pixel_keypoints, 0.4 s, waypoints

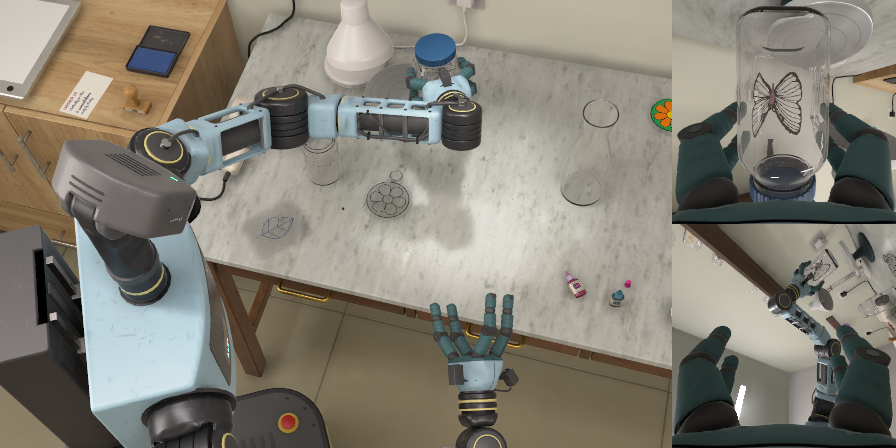R 216 133 1438, -4 -98 20, -59 19 78, 110, tips 19 -63 131, 19 63 131, -19 63 131, -19 -62 131. L 188 -274 1673, -9 -50 86, -98 20 2, 76, tips 19 45 130, 19 -47 131, -19 -48 131, -19 46 131. Camera 1501, -9 -52 -85

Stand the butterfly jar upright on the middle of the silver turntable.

R638734499663613499604629501t500500500i500500500m500500500r500499500 L603303528566268521606253524t500463492i500555484m500556483r500445483
